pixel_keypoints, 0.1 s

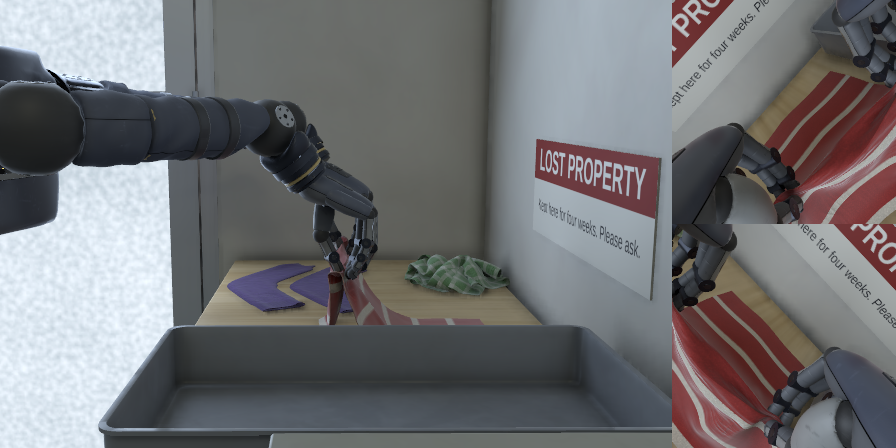R 15 60 1039, 3 99 16, 97 -7 24, 0, tips 18 36 122, 22 52 124, 8 47 125, -12 47 121, -28 49 109. L 19 35 1199, 3 99 15, -96 -1 27, 0, tips 18 -37 122, 23 -51 124, 7 -46 125, -12 -47 121, -28 -49 109. Base. Camera 355, 0 -99 -15

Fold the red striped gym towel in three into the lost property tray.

R520382492518514493532511492t500523490i498488495m497492495r500500500l500500500 L519374494518488494530488493t500478491i498512494m498507496r500500500l500500500 B500500500
